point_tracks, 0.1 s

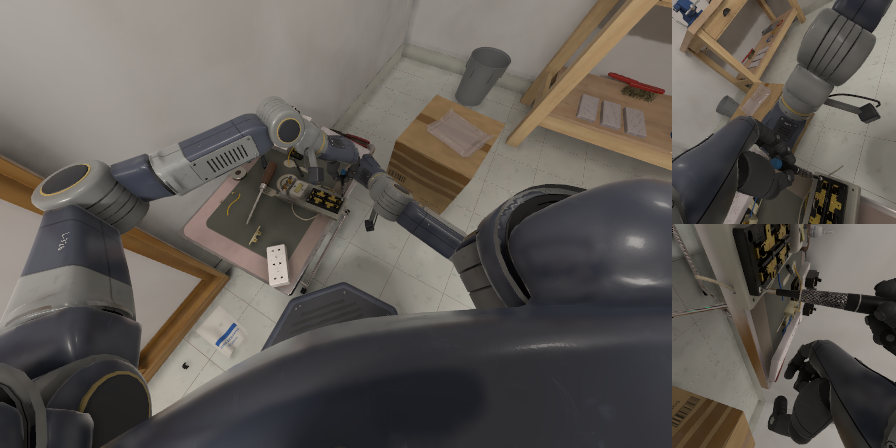R 114 -165 704, 43 -36 83, -85 -48 23, 13, tips 18 27 106, 18 67 108, 7 44 74, -10 40 66, -21 39 59. L 19 -124 591, 2 38 92, -94 33 -12, 5, tips 12 -36 124, 23 -54 125, 6 -59 126, -10 -43 56, -22 -42 51. Camera 1083, 0 -44 -90
0: (358.3, 177.7, 0.604)
1: (376.1, 172.6, 0.700)
2: (366.7, 168.1, 0.708)
3: (0.018, 0.027, 0.106)
4: (0.018, 0.067, 0.108)
5: (0.007, 0.044, 0.074)
6: (-0.010, 0.040, 0.066)
7: (-0.021, 0.039, 0.059)
10: (342.5, 143.8, 0.481)
11: (337.6, 177.6, 0.590)
12: (346.4, 174.7, 0.593)
13: (0.012, -0.036, 0.124)
14: (0.023, -0.054, 0.125)
15: (0.006, -0.059, 0.126)
16: (-0.010, -0.043, 0.056)
17: (-0.022, -0.042, 0.051)

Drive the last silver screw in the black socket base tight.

0: (358.2, 177.7, 0.605)
1: (376.0, 172.7, 0.700)
2: (366.7, 168.2, 0.708)
6: (-0.010, 0.041, 0.066)
10: (343.8, 144.2, 0.481)
11: (339.6, 178.3, 0.590)
12: (345.4, 174.3, 0.594)
13: (0.014, -0.052, 0.118)
14: (0.022, -0.050, 0.124)
15: (0.006, -0.049, 0.121)
16: (-0.011, -0.043, 0.056)
17: (-0.021, -0.041, 0.051)
